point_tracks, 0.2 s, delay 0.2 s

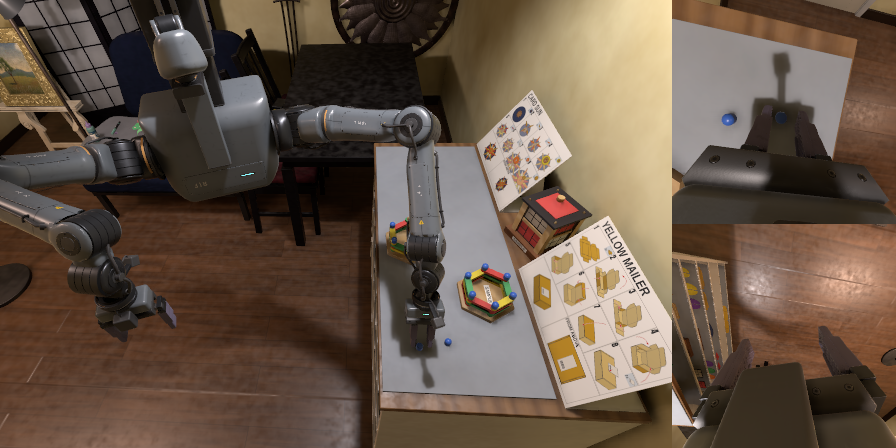R -418 230 801, 4 66 75, -96 24 -16, 94. L 232 317 982, 1 91 41, -100 -1 6, 34. Base. Camera 1011, -4 -66 -75
0: (120.6, 299.0, 0.711)
1: (173.2, 319.1, 0.810)
2: (119.7, 333.7, 0.792)
10: (423.9, 303.3, 0.932)
11: (410.0, 339.0, 0.984)
12: (430.1, 339.7, 0.980)
base: (0.000, 0.000, 0.000)

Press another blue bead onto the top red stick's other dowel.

0: (120.5, 299.0, 0.711)
1: (173.1, 319.1, 0.810)
2: (119.7, 333.7, 0.792)
10: (423.4, 308.4, 0.951)
11: (409.9, 343.0, 1.003)
12: (429.6, 343.8, 0.999)
